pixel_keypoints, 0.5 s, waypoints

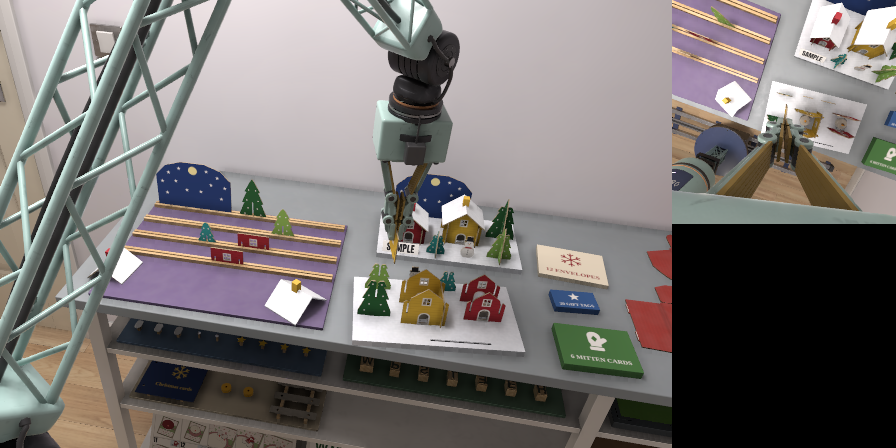R 114 5 1121, -7 81 58, 100 3 9, 1. Camera 857, 5 -82 -57

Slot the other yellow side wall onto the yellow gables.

R584471522572547521579549519
